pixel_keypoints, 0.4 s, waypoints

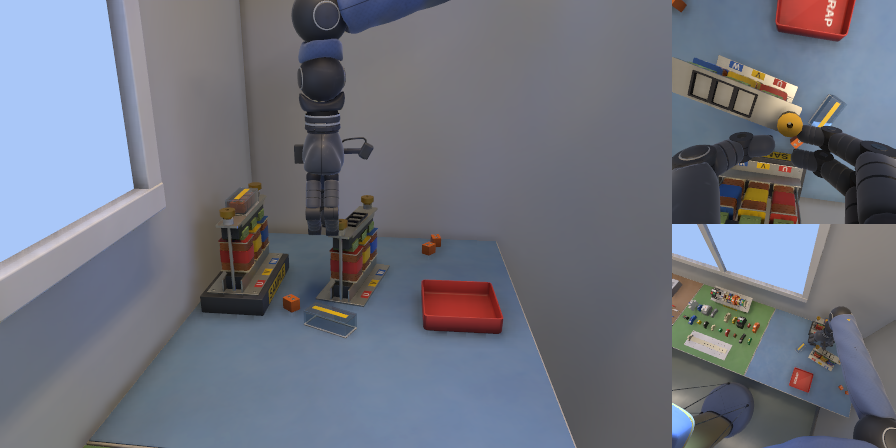R -19 9 956, 2 94 34, -4 34 -94, 21, tips 0 -22 158, 15 24 161, -15 19 159. Base. Camera 1322, -1 -94 -34

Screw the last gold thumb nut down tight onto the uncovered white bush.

R497411487498503486498514491i500496499m500501500 B500500500
